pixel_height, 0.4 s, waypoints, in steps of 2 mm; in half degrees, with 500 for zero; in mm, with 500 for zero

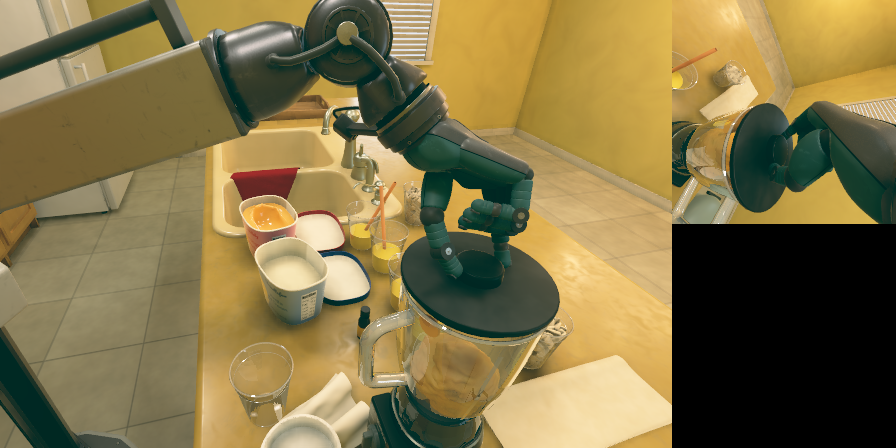R 145 217 285, 14 87 -47, 96 -1 27, 19, tips 14 21 122, 16 76 123, 7 34 77, -8 29 70, -18 31 62. Camera 1480, 2 54 84, 100 -3 0

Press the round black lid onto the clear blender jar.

R470274621500500500484t501506499i500494500m500500500r499500498l501500501
